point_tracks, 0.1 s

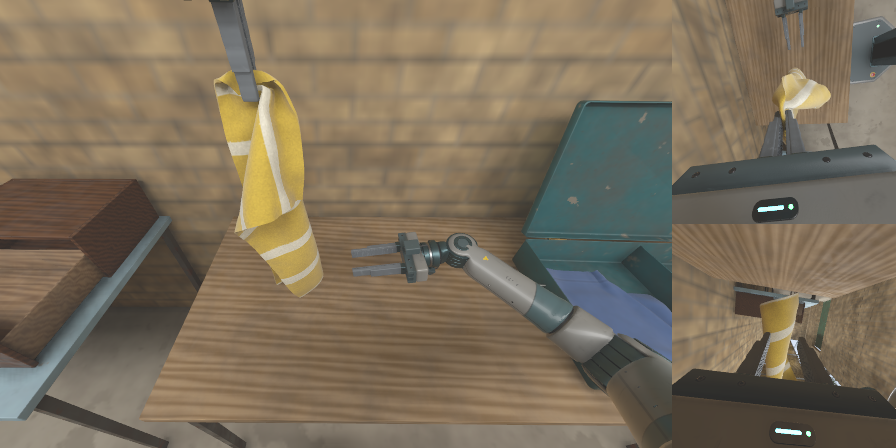R 54 100 666, -99 13 11, 0 68 -74, 50. L -129 -203 384, 0 58 81, 0 81 -58, 7. Base. Head 0 42. Camera 724, 0 -74 -67
0: (402.3, 256.0, 0.653)
1: (354.8, 251.0, 0.692)
2: (356.6, 272.3, 0.640)
10: (220.9, -19.5, 0.287)
11: (247.8, 93.0, 0.377)
12: (251.2, 84.1, 0.392)
base: (0.000, 0.000, 0.000)
head: (0.000, 0.732)

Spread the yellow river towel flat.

0: (402.3, 256.0, 0.653)
1: (354.9, 251.1, 0.692)
2: (356.6, 272.3, 0.640)
10: (220.8, -19.7, 0.287)
11: (247.7, 92.8, 0.376)
12: (251.2, 84.0, 0.392)
head: (0.001, 0.734)
